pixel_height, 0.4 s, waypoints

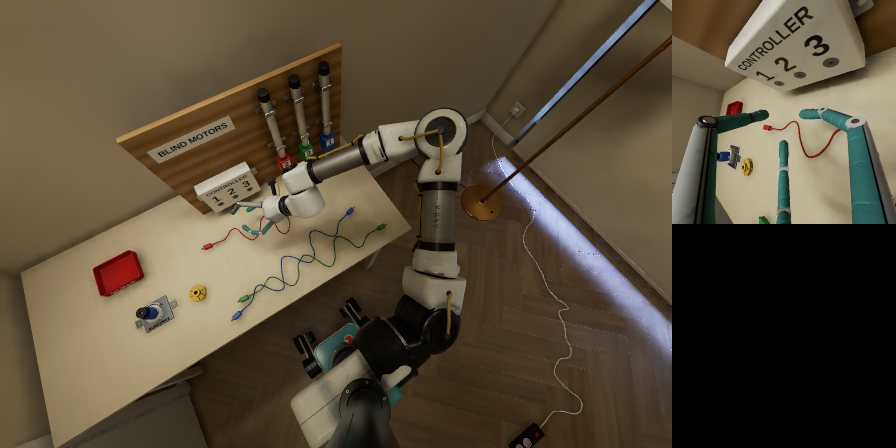R -313 819 340, -81 58 9, 57 82 -6, 54, tips 0 -33 200, 29 17 199, -29 17 199. Camera 915, 0 93 36, 100 0 0

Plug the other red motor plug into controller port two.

R216234074500452500501t500500500i500500500m500500500
